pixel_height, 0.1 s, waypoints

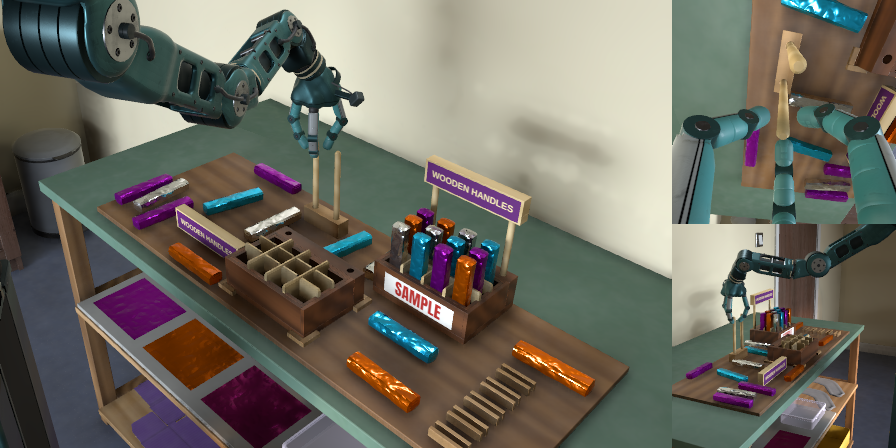R -26 644 1270, 0 100 0, -90 0 -43, 30, tips 0 -24 153, 20 11 153, -20 12 152. Base. Camera 834, 1 55 84, 100 -2 0

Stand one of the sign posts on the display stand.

R315145187499501500499t500501500i499500500m501499500 B501500500
